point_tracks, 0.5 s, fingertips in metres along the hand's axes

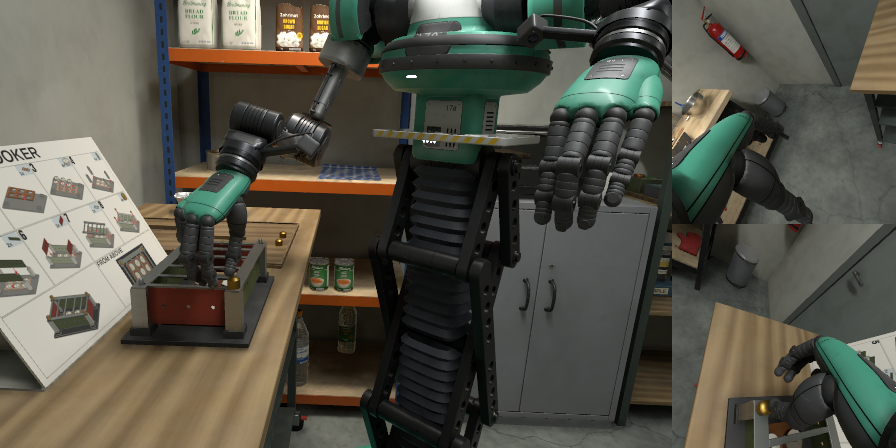R -158 65 622, -3 97 24, -48 19 -86, 28, tips 14 25 124, 24 68 126, 6 68 126, -10 41 66, -21 39 60. L 218 -20 428, -3 97 23, 66 -16 73, 96, tips 15 12 123, 21 -106 124, 4 -106 125, -13 -107 122, -28 -104 102. Base. Camera 1191, 3 -97 -24
0: (215.3, 183.0, 0.594)
1: (229.9, 266.1, 0.643)
2: (205.1, 276.2, 0.602)
3 thumb: (0.014, 0.025, 0.124)
4 index: (0.024, 0.068, 0.126)
5 middle: (0.006, 0.068, 0.126)
6 ring: (-0.010, 0.041, 0.066)
7 little: (-0.021, 0.039, 0.060)
10: (589.8, 66.4, 0.400)
11: (586.0, 194.9, 0.471)
12: (549.8, 210.7, 0.386)
13 thumb: (0.015, 0.012, 0.123)
14 index: (0.021, -0.106, 0.124)
15 middle: (0.004, -0.106, 0.125)
16 ring: (-0.013, -0.107, 0.122)
17 little: (-0.028, -0.104, 0.102)
base: (0.000, 0.000, 0.000)

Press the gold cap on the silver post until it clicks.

0: (215.0, 196.4, 0.599)
1: (228.9, 278.0, 0.647)
2: (205.4, 288.3, 0.608)
3 thumb: (0.018, 0.027, 0.125)
5 middle: (0.006, 0.069, 0.126)
10: (589.2, 67.3, 0.398)
11: (585.4, 196.0, 0.469)
12: (548.8, 212.5, 0.384)
